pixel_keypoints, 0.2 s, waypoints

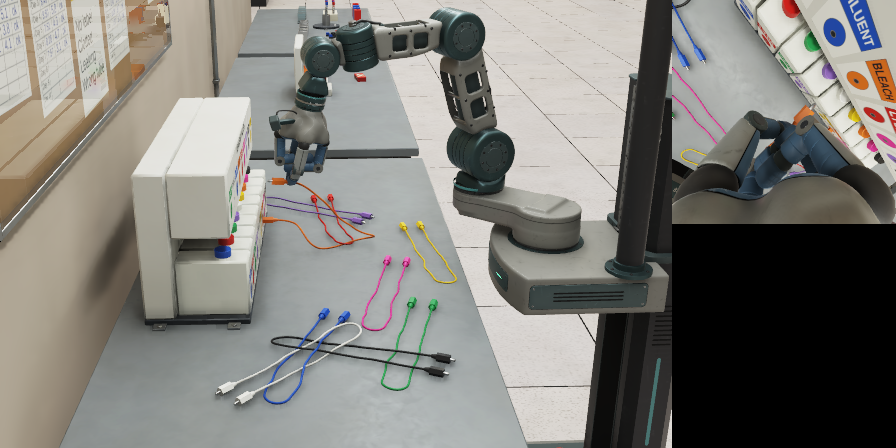R -89 -86 1791, -22 91 36, -13 -39 91, 0, tips 0 5 148, -23 0 94, 0 21 156, 14 0 121. Base. Camera 789, -1 -93 -37

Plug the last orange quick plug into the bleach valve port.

R448350499436435500436430500t500503498i499500504m500485492r508500484 B500500500
